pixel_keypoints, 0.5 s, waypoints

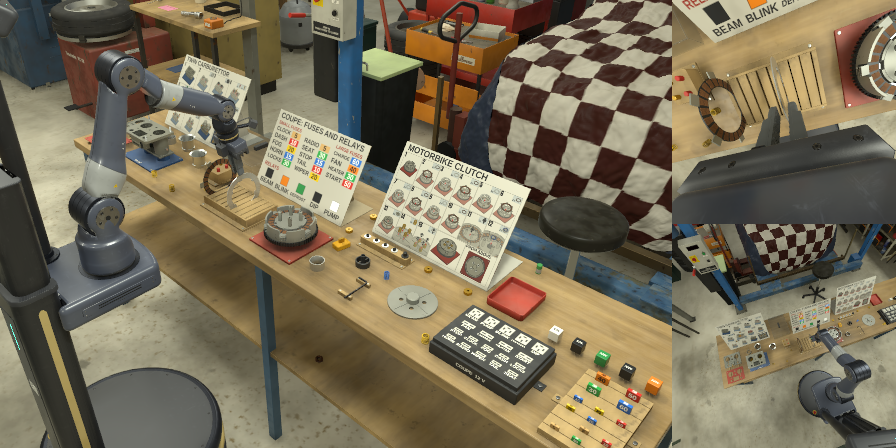R -308 -170 1974, 13 74 66, 70 40 -59, 15. Base. Camera 1099, 0 -84 -55

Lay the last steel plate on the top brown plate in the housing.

R393370503398416502405421502 B500500500
